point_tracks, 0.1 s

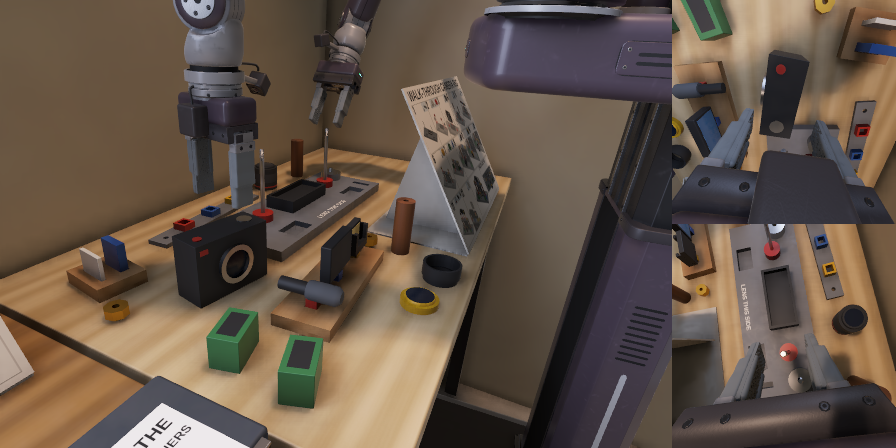R -21 -229 916, -28 96 -9, -89 -23 39, 48. L -153 -46 563, -5 91 40, -79 -28 54, 70. Base. Camera 331, 5 -92 -40
0: (340.6, 66.8, 0.926)
1: (339.2, 119.7, 0.902)
2: (311.6, 115.7, 0.929)
10: (215.3, 96.1, 0.515)
11: (200.4, 181.2, 0.588)
12: (243.8, 197.2, 0.539)
base: (0.000, 0.000, 0.000)

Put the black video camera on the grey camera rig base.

0: (329.9, 56.0, 0.936)
1: (331.7, 110.8, 0.927)
2: (304.7, 107.3, 0.952)
10: (215.3, 96.0, 0.515)
11: (200.4, 181.2, 0.588)
12: (243.7, 197.1, 0.539)
